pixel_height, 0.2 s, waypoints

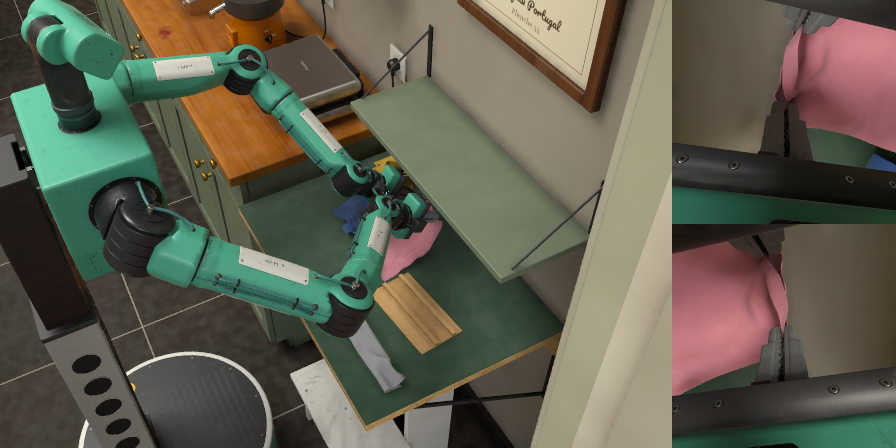R 173 1396 1342, 66 56 49, 52 -82 25, 3. L 134 1395 1418, 79 56 24, -51 82 -26, 2. Base. Camera 1504, -4 72 69, 100 5 0

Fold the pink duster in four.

R424218112498500502497 L406197114499500503498 B500500500
